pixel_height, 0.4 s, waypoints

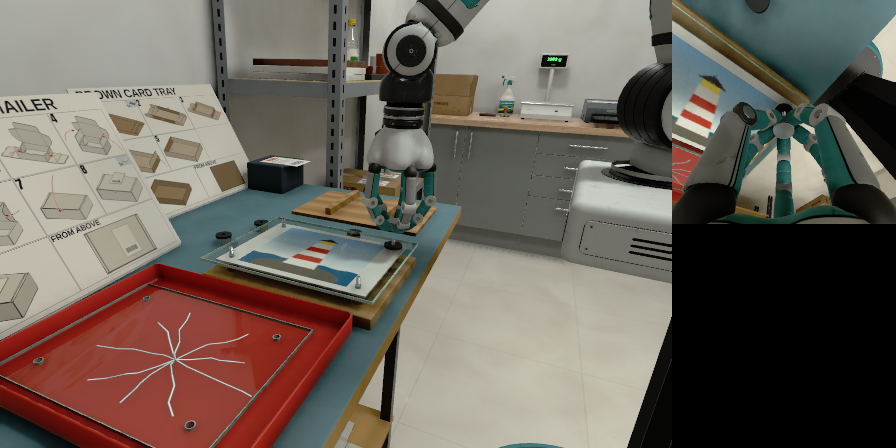R 101 227 643, 0 100 0, 74 0 -68, 21, tips 0 -19 146, 17 -6 145, 10 14 146, -11 15 146, -17 -6 145. Base. Camera 315, 1 34 94, 100 -3 0

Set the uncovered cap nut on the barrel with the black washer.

R393231069500480500485t500507497i492503496m495493495r506491495l509502495 B500500500
